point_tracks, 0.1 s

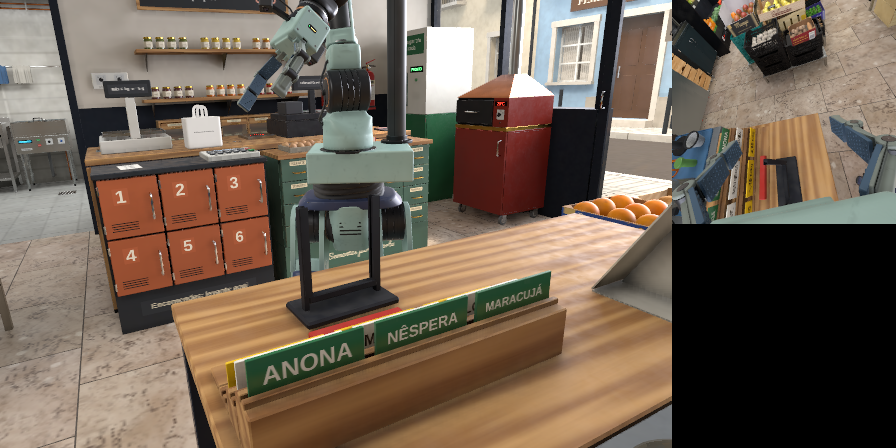R -137 -217 803, -46 86 -24, -55 -6 84, 138. Base. Camera 391, -4 -96 -29
0: (290.1, 48.8, 0.832)
1: (277.1, 92.3, 0.737)
2: (240.8, 107.5, 0.869)
base: (0.000, 0.000, 0.000)

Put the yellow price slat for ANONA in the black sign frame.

0: (290.9, 48.4, 0.828)
1: (277.8, 92.2, 0.733)
2: (241.6, 107.5, 0.866)
